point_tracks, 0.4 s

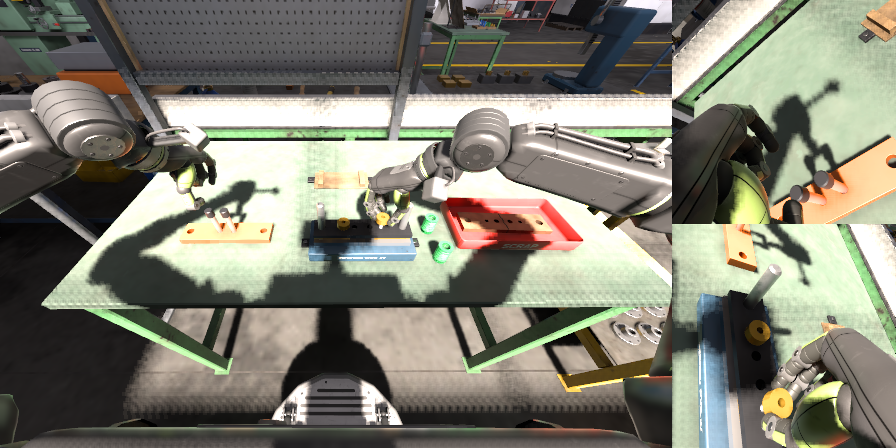R 100 -15 479, 0 67 74, -83 -42 38, 20, tips 16 28 124, 21 63 125, 4 62 126, -12 56 122, -28 58 110. L -268 -61 469, 0 67 74, 2 74 -67, 31, tips 16 -16 107, 16 -79 108, 6 -43 74, -10 -41 66, -22 -39 60. Base. Head 0 48. Camera 439, 0 -67 -74
0: (392.0, 167.9, 0.391)
1: (390.2, 219.6, 0.472)
2: (373.2, 212.1, 0.487)
3: (0.016, 0.028, 0.124)
4: (0.021, 0.063, 0.125)
5: (0.004, 0.062, 0.126)
6: (-0.012, 0.056, 0.122)
7: (-0.028, 0.058, 0.110)
10: (177.3, 139.7, 0.380)
11: (202.4, 202.2, 0.452)
12: (211.4, 186.4, 0.486)
13: (0.016, -0.016, 0.107)
14: (0.016, -0.079, 0.108)
15: (0.006, -0.043, 0.074)
16: (-0.010, -0.041, 0.066)
17: (-0.022, -0.039, 0.060)
base: (0.000, 0.000, 0.000)
head: (0.002, 0.836)

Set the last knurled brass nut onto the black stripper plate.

0: (391.0, 171.3, 0.394)
1: (386.3, 220.7, 0.478)
2: (375.6, 216.0, 0.488)
3: (0.017, 0.041, 0.120)
4: (0.021, 0.057, 0.123)
5: (0.004, 0.056, 0.124)
10: (177.2, 139.7, 0.379)
11: (202.5, 202.3, 0.451)
12: (211.4, 186.4, 0.485)
13: (0.016, -0.015, 0.108)
14: (0.016, -0.080, 0.108)
head: (0.001, 0.834)
